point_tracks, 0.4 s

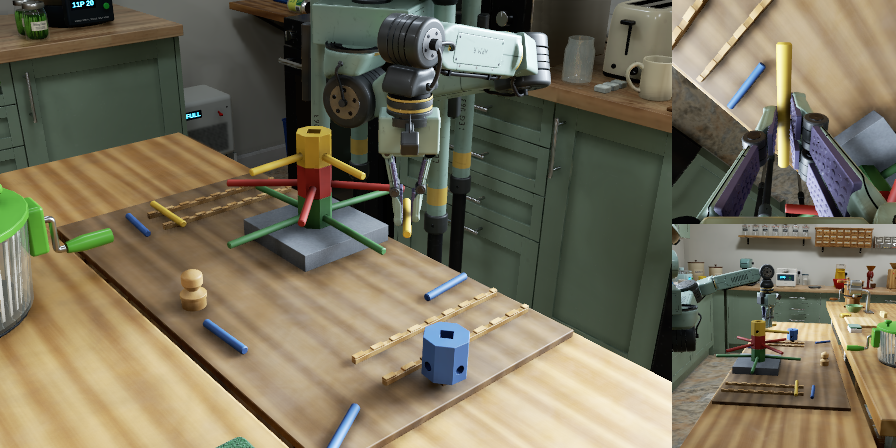R 104 -22 1152, 1 91 42, -100 -2 8, 11. Base. Camera 621, -1 -90 -43
0: (408.0, 129.7, 1.102)
1: (416.5, 208.3, 1.151)
2: (395.4, 207.9, 1.154)
base: (0.000, 0.000, 0.000)

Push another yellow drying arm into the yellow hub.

0: (350.3, 82.7, 1.123)
1: (356.4, 163.8, 1.165)
2: (344.1, 159.2, 1.183)
